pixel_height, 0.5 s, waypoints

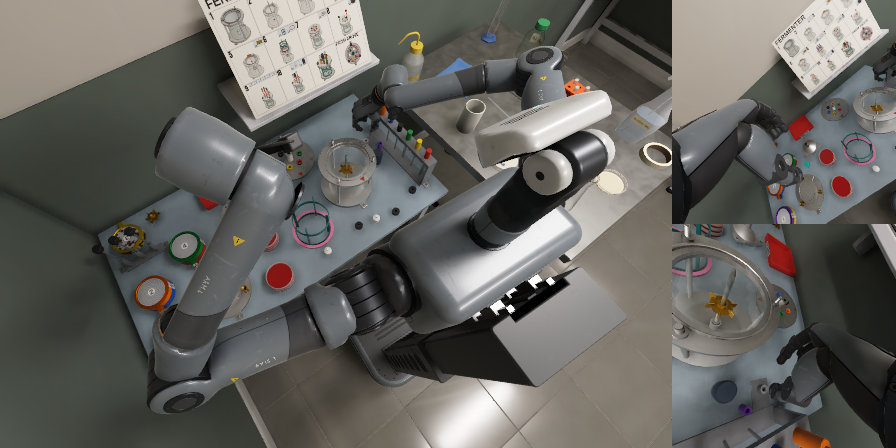R 90 873 758, 18 98 12, -98 17 12, 18, tips 17 21 123, 25 67 124, 6 44 74, -13 40 67. L -169 437 276, 0 100 0, 51 0 -86, 59, tips 17 -9 124, 27 -84 125, 6 -85 125, -16 -86 121. Base. Camera 1043, -2 92 40, 100 2 0

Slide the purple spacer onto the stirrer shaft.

R374134100517490494498t499503501i501501501m500500500r500501500 L238176606500500500501t500500500i500500500m500500500r500500500 B500500500
